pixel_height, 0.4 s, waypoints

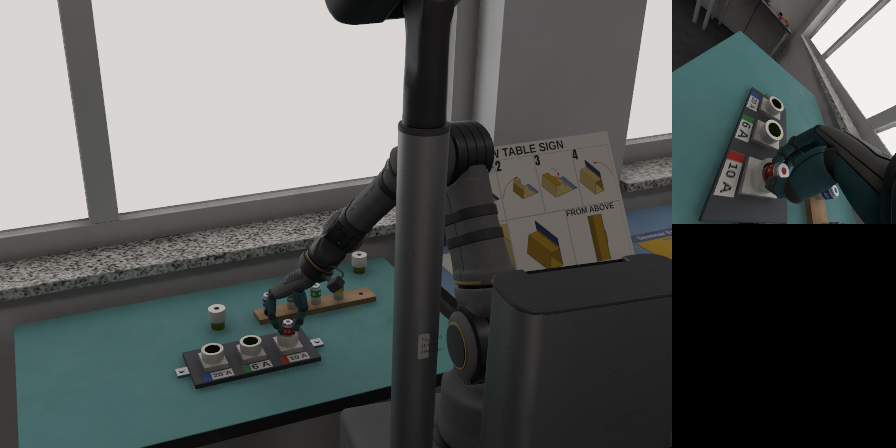R -91 737 1226, 1 100 2, -99 1 10, 14, tips 13 26 104, 20 52 105, 5 53 105. Base. Camera 792, 0 40 92, 100 1 0

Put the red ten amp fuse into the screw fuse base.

R287324055500500500499t500499500i500500500m500500500 B500500500
